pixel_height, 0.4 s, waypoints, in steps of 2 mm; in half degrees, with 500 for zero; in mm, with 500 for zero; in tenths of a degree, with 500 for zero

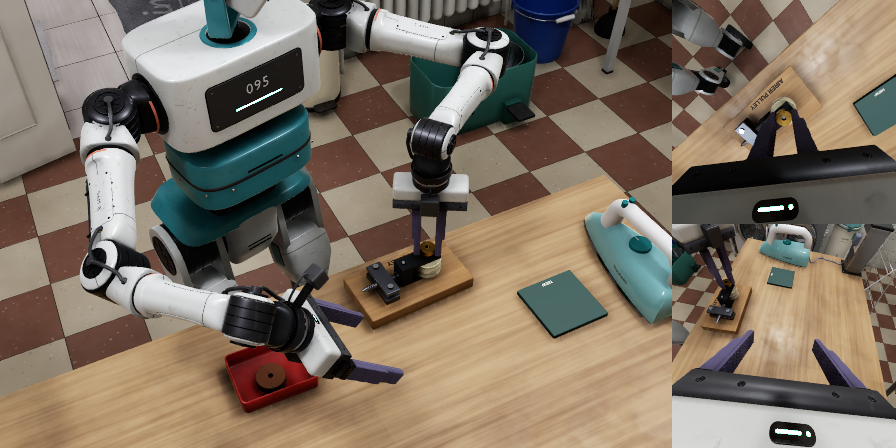R 12 1018 744, 62 71 33, 47 0 -88, 110. L 122 1122 1044, 0 100 0, 99 0 -11, 27. Base. Camera 2078, -3 71 70, 100 4 0

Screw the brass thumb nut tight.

R372346530500500500500 L426246477500511500514 B500500500
